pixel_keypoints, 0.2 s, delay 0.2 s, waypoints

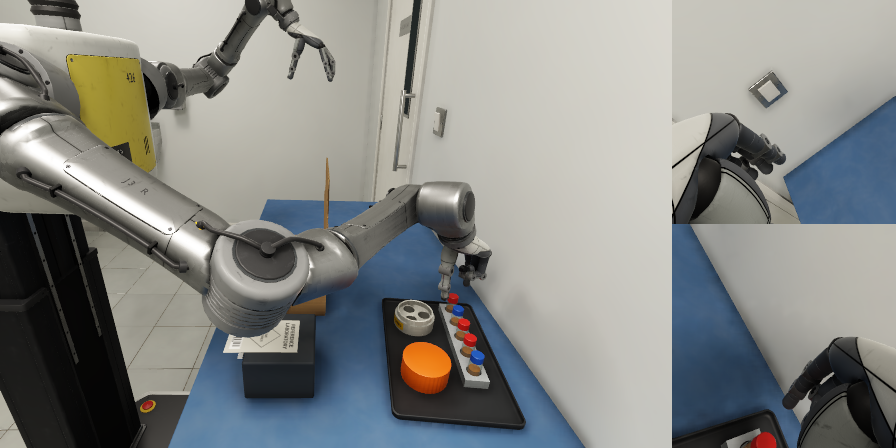R 250 129 729, -4 92 39, 80 -20 57, 42, tips 12 10 134, 16 91 135, 7 47 81, -10 44 71. L -79 -456 1079, -4 92 40, -100 -3 -4, 104, tips 9 10 133, 25 -112 135, 6 -113 135, -11 -113 131. Base. Camera 480, 4 -92 -40

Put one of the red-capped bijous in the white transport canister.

R628519505609602508625589502t500501500i500497500m500500499r500500501 L474212500453277500493279500 B500501500
